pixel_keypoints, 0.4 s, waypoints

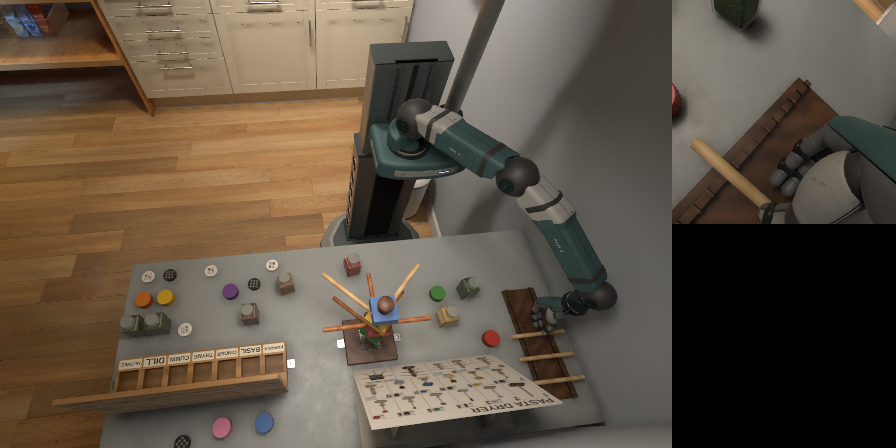R 621 312 1089, 0 89 45, -14 -45 88, 18, tips 15 30 124, 21 63 125, 4 64 125. Base. Camera 1115, 3 -51 -86

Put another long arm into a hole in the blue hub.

R714613509708668504698652511t500500500i500501500m500500499 B500500500
